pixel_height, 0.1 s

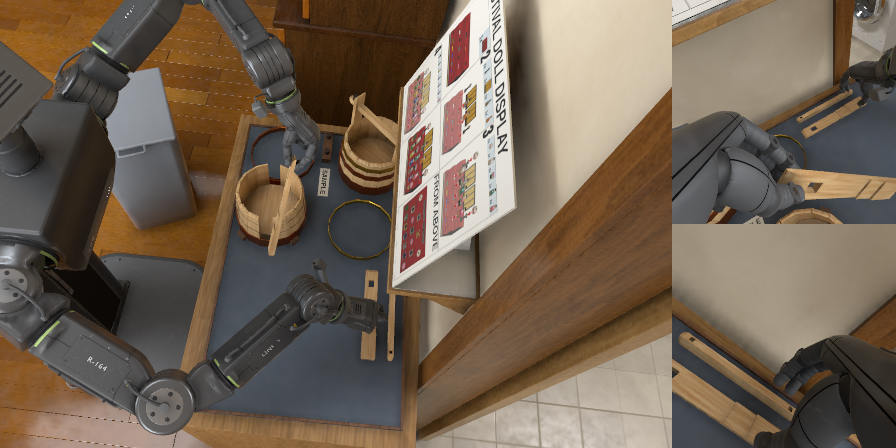R 126 1072 343, 10 99 11, 99 -9 -9, 42, tips 12 12 104, 20 66 106, 6 67 105, -8 34 56, -18 33 50. L -27 866 583, -26 91 -33, -96 -23 13, 2, tips 13 -31 105, 20 -47 106, 6 -46 105, -8 -35 47, -18 -35 43. Base. Camera 1183, 6 89 46, 100 -6 0

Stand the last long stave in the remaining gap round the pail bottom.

R371319062487500511501t500500500i500500500r500500500l500500499 L288142346507534483498t500486495i499506497m499506497r500500500l501501501 B500500500
